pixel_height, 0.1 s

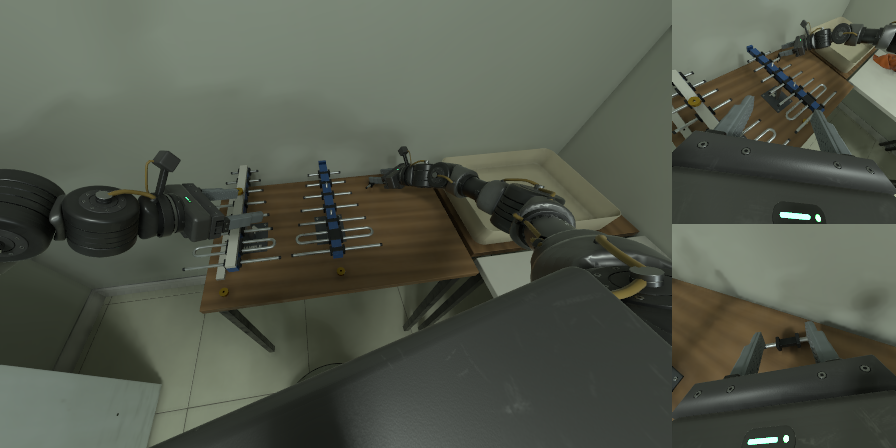R 163 625 710, -58 53 61, 73 0 69, 58. L -187 363 324, 59 53 61, 72 0 -70, 80. Base. Head -21 53. Camera 683, 0 80 60, 100 0 0

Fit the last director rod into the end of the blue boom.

R377175055500501500500 L242204320
